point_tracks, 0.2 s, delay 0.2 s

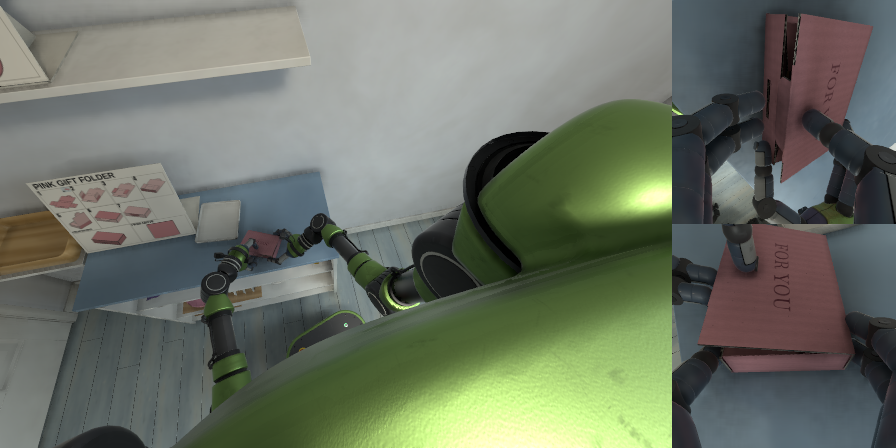R -243 91 934, -83 10 54, 17 -89 43, 86, tips 0 -50 146, 12 53 146, -12 53 147. L -308 110 892, 10 -2 99, 19 -98 -3, 28, tips 0 23 145, 12 -23 146, -12 -23 147. Base. Camera 893, 0 -46 -89
0: (296.1, 244.7, 0.868)
1: (269.5, 258.9, 0.911)
2: (277.2, 234.0, 0.956)
3: (0.000, -0.050, 0.146)
4: (0.012, 0.053, 0.146)
5: (-0.012, 0.053, 0.147)
10: (237.2, 257.3, 0.773)
11: (254.7, 246.0, 0.891)
12: (252.4, 258.5, 0.893)
13: (0.000, 0.023, 0.145)
14: (0.012, -0.023, 0.146)
15: (-0.012, -0.023, 0.147)
base: (0.000, 0.000, 0.000)

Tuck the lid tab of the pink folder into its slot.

0: (296.0, 244.7, 0.868)
1: (270.1, 257.1, 0.914)
2: (276.7, 235.6, 0.953)
3: (0.000, -0.030, 0.145)
4: (0.012, 0.037, 0.146)
5: (-0.012, 0.030, 0.146)
10: (235.8, 259.4, 0.768)
11: (253.7, 246.3, 0.885)
12: (251.5, 259.6, 0.889)
13: (0.000, 0.025, 0.145)
